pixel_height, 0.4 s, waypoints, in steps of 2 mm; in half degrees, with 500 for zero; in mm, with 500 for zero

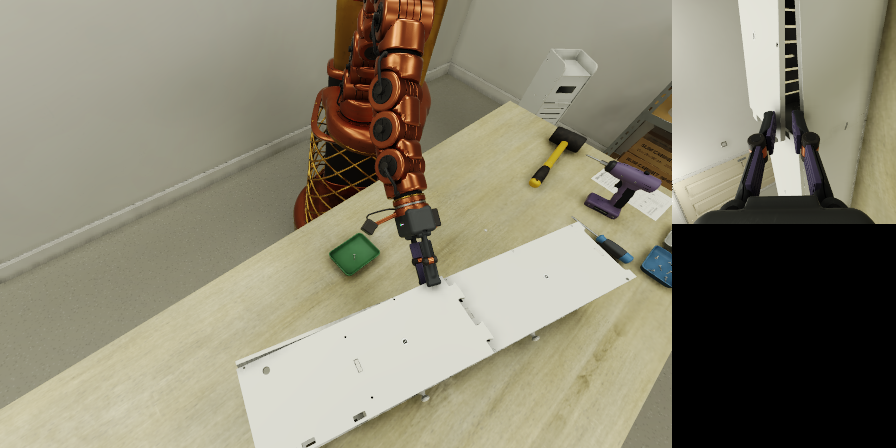R 210 546 276, 25 48 -84, -13 88 46, 19. Camera 1475, 5 81 58, 100 -6 0

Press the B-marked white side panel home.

R428275466513501505507
